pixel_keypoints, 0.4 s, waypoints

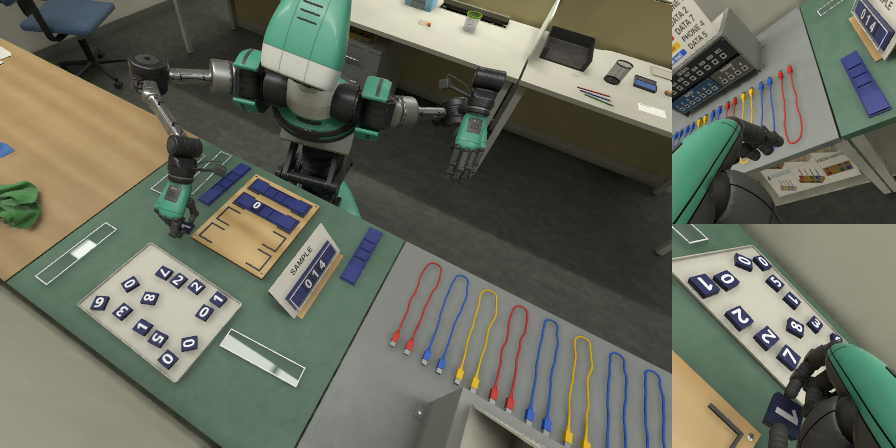R -403 13 886, -9 62 78, -29 73 -62, 14, tips 17 26 107, 17 66 108, 6 44 65, -10 40 58, -21 40 53. L 321 -170 912, -9 59 80, 25 -77 59, 96, tips 15 12 123, 21 -106 124, 4 -106 125, -13 -107 122, -28 -104 102. Base. Camera 821, 9 -59 -81

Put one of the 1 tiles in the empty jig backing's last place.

R381426567390470552390477563t500507497i501492497m500501497r500500499l500501499 L632355500614388500613429500 B500500500
